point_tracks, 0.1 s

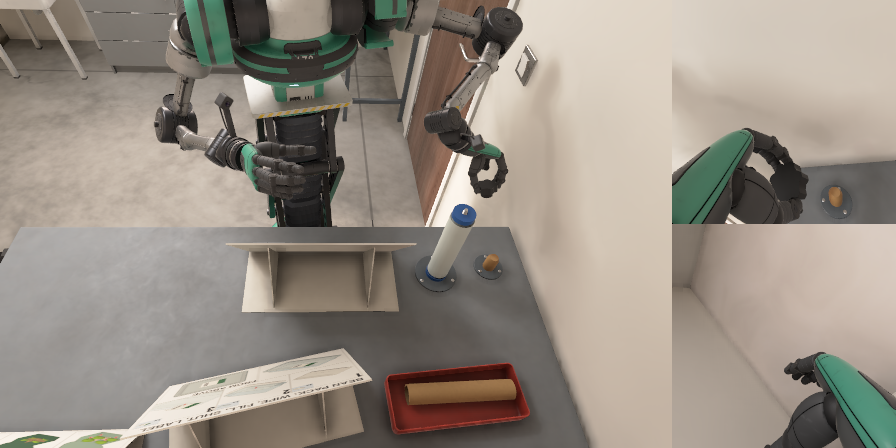R -57 -113 705, 99 4 -12, -13 49 -86, 96, tips 15 -12 123, 21 106 124, 4 106 125, -13 107 122, -28 104 102. L 374 -96 980, 20 82 54, -93 34 -17, 37, tips 15 -21 124, 25 -73 125, 7 -74 125, -10 -42 56, -22 -42 51. Base. Camera 987, 4 -60 -80
0: (238.4, 158.3, 0.720)
1: (308.9, 149.2, 0.755)
2: (296.0, 171.9, 0.655)
3: (0.015, -0.012, 0.123)
4: (0.021, 0.106, 0.124)
5: (0.004, 0.106, 0.125)
6: (-0.013, 0.107, 0.122)
7: (-0.028, 0.104, 0.102)
10: (486.1, 139.3, 0.915)
11: (475.5, 188.0, 0.975)
12: (495.3, 180.6, 0.985)
13: (0.015, -0.021, 0.124)
14: (0.025, -0.073, 0.125)
15: (0.007, -0.074, 0.125)
16: (-0.010, -0.042, 0.056)
17: (-0.022, -0.042, 0.051)
base: (0.000, 0.000, 0.000)

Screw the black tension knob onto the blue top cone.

0: (238.3, 158.5, 0.719)
1: (308.8, 149.5, 0.755)
2: (295.9, 172.2, 0.655)
10: (487.5, 135.8, 0.885)
11: (480.3, 184.9, 0.948)
12: (493.8, 177.9, 0.960)
13: (0.020, -0.065, 0.105)
14: (0.021, -0.049, 0.118)
15: (0.006, -0.050, 0.116)
16: (-0.011, -0.043, 0.056)
